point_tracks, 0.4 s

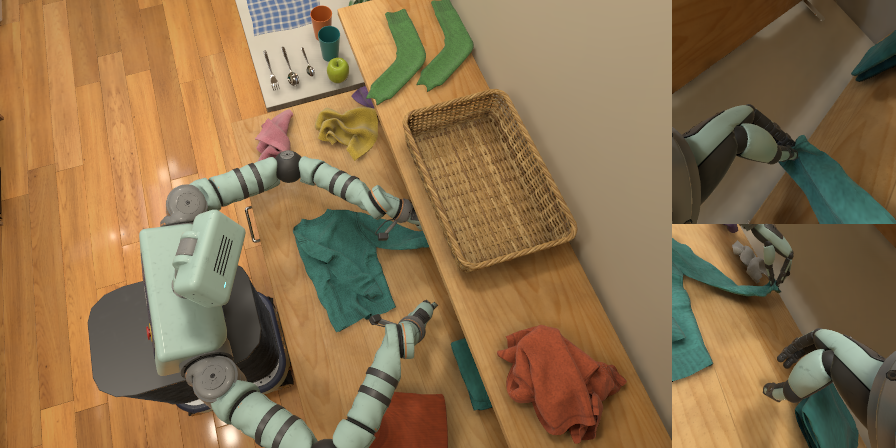R 216 238 1240, 10 32 94, 71 -69 16, 34, tips 13 16 105, 17 62 105, 4 62 105. L 284 23 1322, 57 42 70, -79 6 61, 0, tips 11 -32 106, 17 -43 106, 5 -43 106. Base. Camera 2130, -4 -38 -93
0: (422.1, 308.3, 1.127)
1: (411.4, 322.7, 1.236)
2: (425.7, 307.7, 1.244)
3: (0.013, 0.016, 0.105)
4: (0.017, 0.062, 0.105)
5: (0.004, 0.062, 0.105)
10: (418.5, 212.4, 1.238)
11: (434.9, 231.6, 1.328)
12: (441.6, 231.3, 1.316)
13: (0.011, -0.032, 0.106)
14: (0.017, -0.043, 0.106)
15: (0.005, -0.043, 0.106)
base: (0.000, 0.000, 0.000)

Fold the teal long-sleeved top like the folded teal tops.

0: (422.0, 308.4, 1.127)
1: (411.4, 322.8, 1.236)
2: (425.7, 307.7, 1.244)
3: (0.013, 0.015, 0.105)
4: (0.018, 0.062, 0.105)
5: (0.004, 0.063, 0.105)
10: (427.3, 215.7, 1.270)
11: (443.8, 233.6, 1.359)
12: (450.3, 233.0, 1.347)
13: (0.015, -0.056, 0.096)
14: (0.016, -0.028, 0.099)
15: (0.004, -0.034, 0.102)
